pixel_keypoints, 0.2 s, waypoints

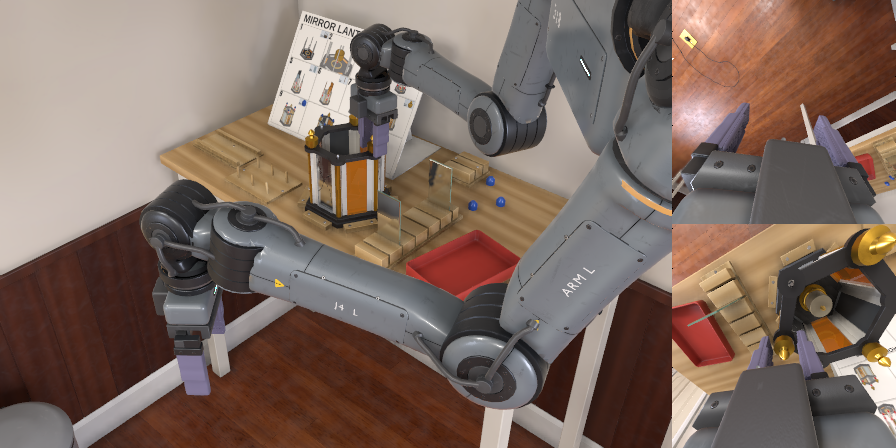R 75 -159 1484, 3 81 58, -53 -48 70, 37. L -164 164 929, 3 81 58, 5 -58 81, 94. Base. Camera 917, -3 -81 -58

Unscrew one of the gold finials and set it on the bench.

R536300500537392498535371502 L357583500 B500500500
